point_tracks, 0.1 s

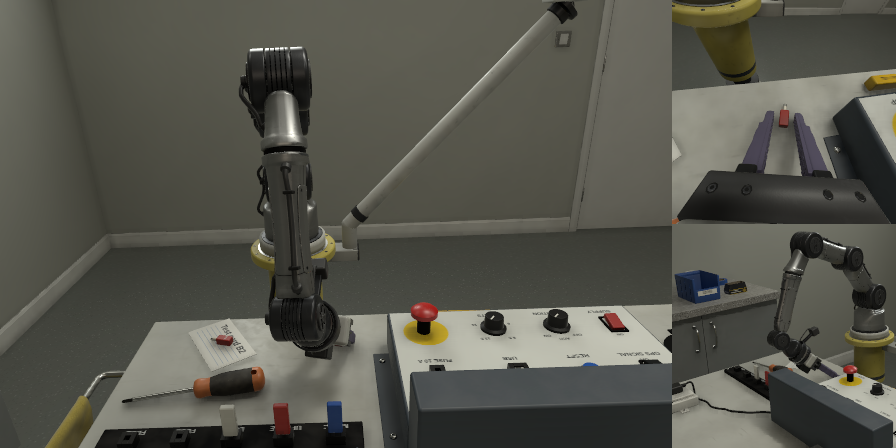R 5 186 789, 21 31 93, 97 6 -24, 29. Camera 1286, -4 -93 -38
0: (320.5, 327.6, 0.678)
1: (323.5, 333.8, 0.795)
2: (352.2, 337.2, 0.783)

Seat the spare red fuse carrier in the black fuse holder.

0: (320.4, 327.6, 0.678)
1: (331.9, 334.8, 0.792)
2: (343.6, 336.2, 0.787)
